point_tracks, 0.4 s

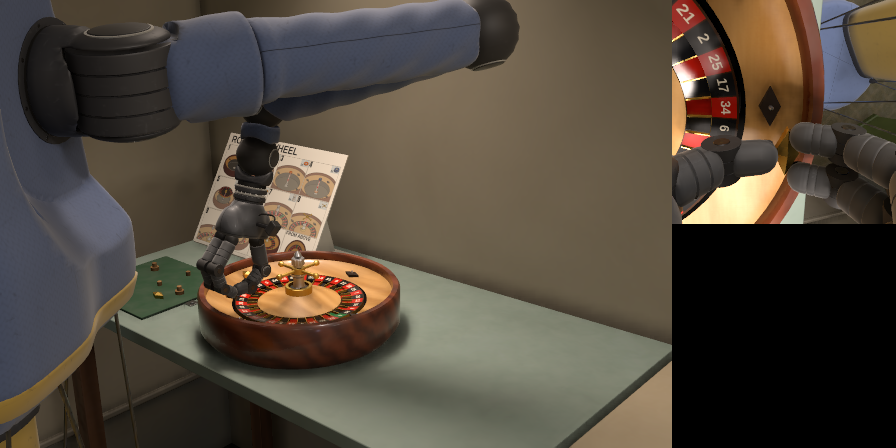R -195 131 1576, -19 98 8, -68 -7 -73, 7, tips 0 -16 159, 15 13 160, -15 13 160. Base. Camera 716, -3 -95 -31
0: (242.2, 230.3, 1.566)
1: (235.8, 293.3, 1.586)
2: (224.9, 293.2, 1.566)
3: (0.000, -0.016, 0.159)
4: (0.015, 0.013, 0.160)
5: (-0.015, 0.013, 0.160)
base: (0.000, 0.000, 0.000)

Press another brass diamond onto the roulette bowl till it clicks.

0: (249.9, 245.8, 1.565)
1: (242.8, 308.7, 1.583)
2: (233.7, 308.9, 1.565)
3: (0.000, -0.014, 0.158)
4: (0.015, 0.011, 0.159)
5: (-0.015, 0.011, 0.159)
